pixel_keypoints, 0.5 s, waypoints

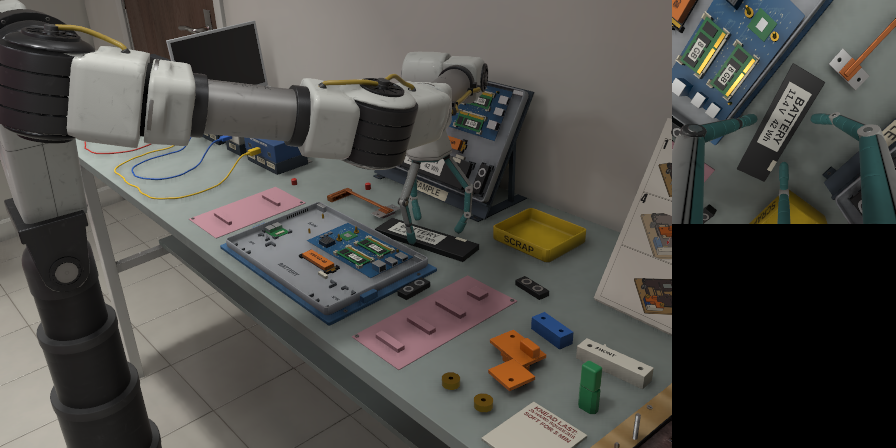R 176 5 1383, 8 89 46, 67 -39 64, 93, tips 0 -53 200, 46 26 200, -46 26 200. Base. Camera 680, -8 -88 -46

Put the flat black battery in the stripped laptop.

R590425504575529505607495503t500501500i499500500m501500500 B500500500
